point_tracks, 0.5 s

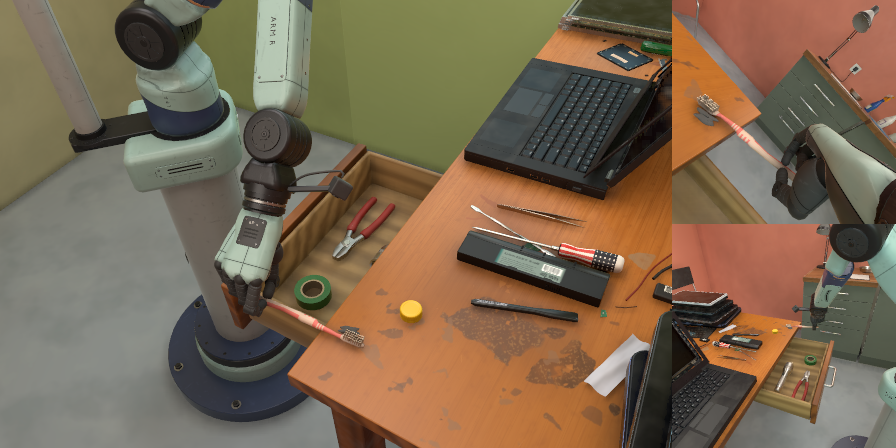R -105 116 865, -1 78 62, -34 58 -74, 0, tips 19 36 107, 19 55 108, 6 45 63, -10 43 56, -22 41 51. Camera 1447, -10 -71 -70
0: (255.2, 239.5, 0.791)
1: (264.3, 299.2, 0.872)
2: (258.3, 308.7, 0.858)
3: (0.019, 0.036, 0.107)
4: (0.019, 0.055, 0.108)
5: (0.006, 0.045, 0.063)
6: (-0.010, 0.043, 0.056)
7: (-0.022, 0.041, 0.051)

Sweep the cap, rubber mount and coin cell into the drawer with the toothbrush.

0: (259.3, 233.8, 0.798)
1: (269.0, 295.2, 0.877)
2: (268.5, 304.9, 0.861)
3: (0.021, 0.055, 0.094)
4: (0.022, 0.038, 0.095)
6: (-0.010, 0.042, 0.057)
